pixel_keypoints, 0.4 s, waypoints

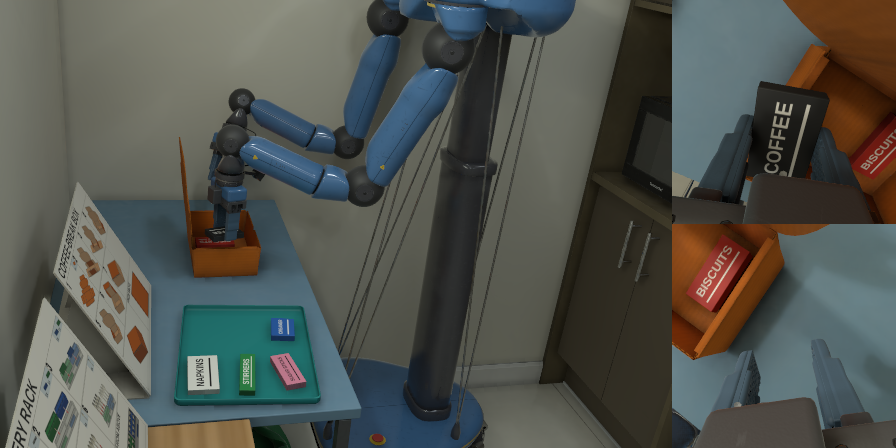R -323 -126 2007, -27 96 -2, -86 -23 46, 44. L -265 15 1721, -14 91 39, -57 -39 72, 49. Base. Camera 1648, 9 -91 -40

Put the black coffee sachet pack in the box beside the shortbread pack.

R396370500 L388431540385491540388506538 B500500500
